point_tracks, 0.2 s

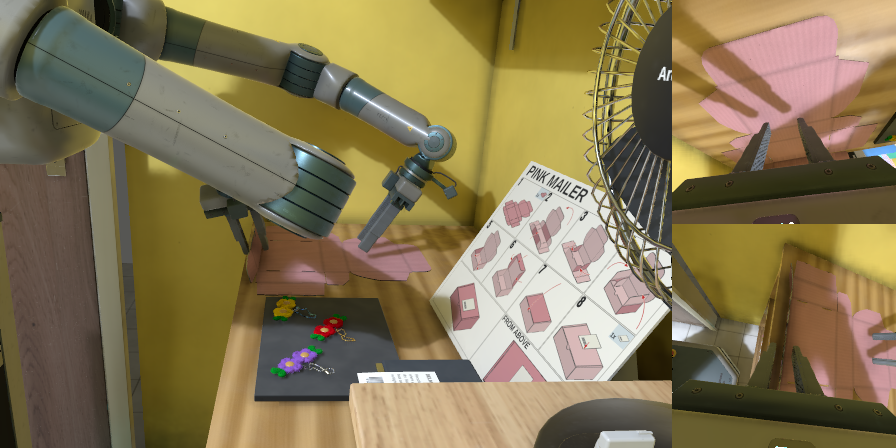R -168 43 1114, 13 68 72, 98 -21 1, 30. L 64 37 1180, -57 78 25, -1 29 -96, 50. Base. Camera 416, 5 -95 -30
0: (238.8, 202.5, 1.028)
1: (242.2, 246.2, 1.114)
2: (265.7, 241.2, 1.115)
10: (396.7, 196.1, 1.150)
11: (364.6, 245.0, 1.146)
12: (363.4, 234.8, 1.213)
base: (0.000, 0.000, 0.000)

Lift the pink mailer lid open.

0: (238.9, 202.4, 1.029)
1: (242.3, 246.2, 1.114)
2: (265.8, 241.2, 1.115)
10: (396.7, 196.1, 1.150)
11: (364.6, 245.0, 1.146)
12: (363.4, 234.7, 1.213)
